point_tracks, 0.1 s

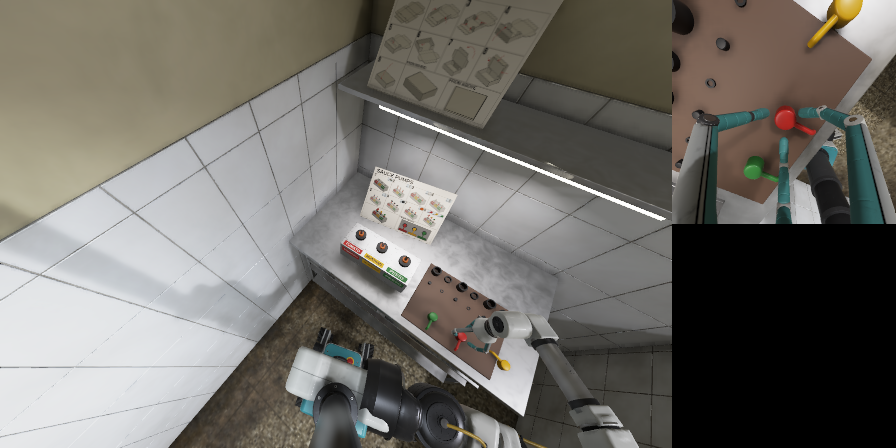R 536 466 936, 1 54 84, -61 67 -42, 51, tips 0 -32 199, 28 16 199, -28 16 199. Base. Camera 1096, -1 -54 -84
0: (478.8, 330.7, 0.834)
1: (466.5, 327.1, 0.951)
2: (460.2, 342.1, 0.921)
3: (0.000, -0.032, 0.199)
4: (0.028, 0.016, 0.199)
5: (-0.028, 0.016, 0.199)
base: (0.000, 0.000, 0.000)

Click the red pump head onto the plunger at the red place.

0: (475.6, 331.6, 0.854)
1: (464.0, 327.9, 0.970)
2: (457.7, 342.6, 0.941)
